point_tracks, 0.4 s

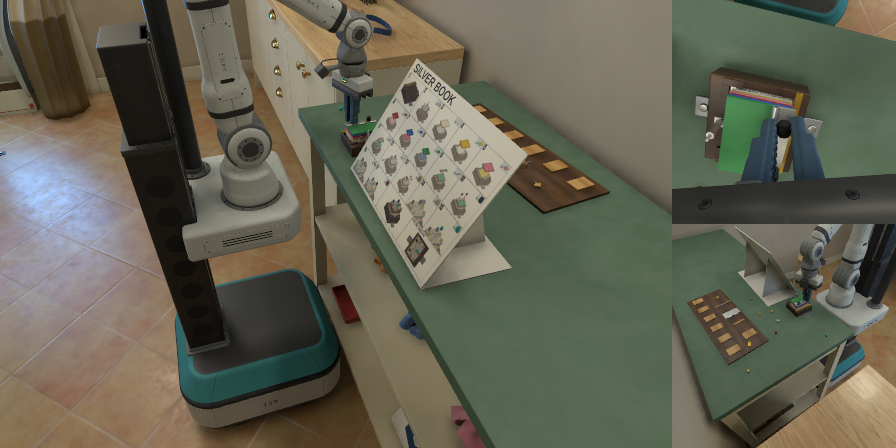R 41 -279 1235, 1 77 64, -58 -52 63, 11. Base. Camera 1506, -1 -77 -64
0: (351.3, 72.2, 1.158)
1: (354.2, 119.0, 1.225)
2: (347.0, 114.5, 1.245)
base: (0.000, 0.000, 0.000)

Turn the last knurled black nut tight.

0: (351.3, 72.3, 1.158)
1: (355.9, 120.2, 1.220)
2: (345.3, 113.5, 1.249)
